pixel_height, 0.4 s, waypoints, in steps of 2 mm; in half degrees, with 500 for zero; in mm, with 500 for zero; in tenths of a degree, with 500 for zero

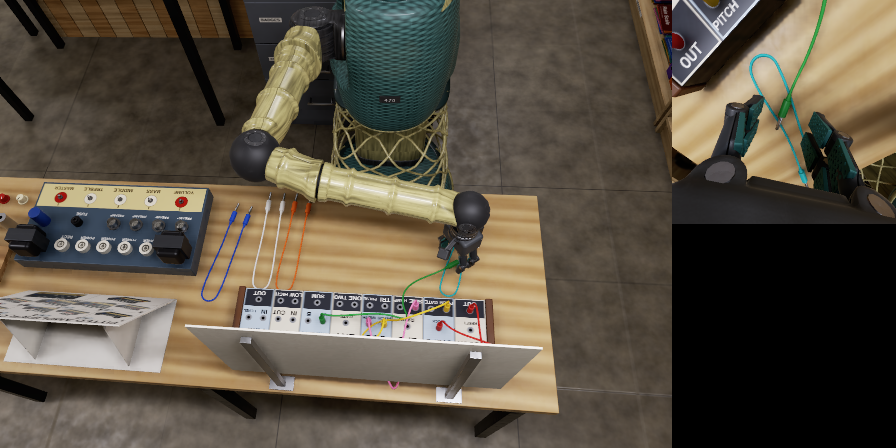R 216 1246 556, 2 100 2, -50 -1 87, 61. Base. Camera 2160, -6 88 46, 100 7 0

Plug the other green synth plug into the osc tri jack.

R454258444499500499500 B500500500
